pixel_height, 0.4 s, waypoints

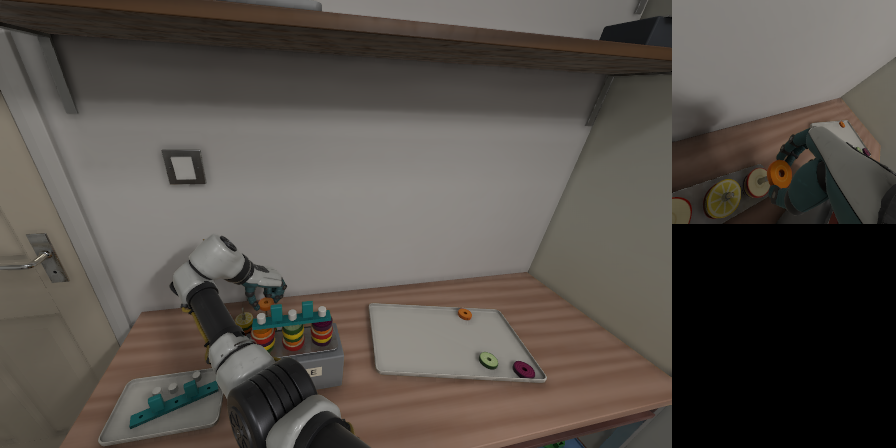R -166 502 538, 0 100 0, 74 0 67, 33, tips 15 22 125, 24 70 125, 6 71 125, -10 43 56, -22 42 51. Base. Camera 622, 2 44 90, 100 -4 0

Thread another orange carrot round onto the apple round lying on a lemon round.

R265302112500500500485t502512497i499494498m500495499r499501500l501499501 B500500500
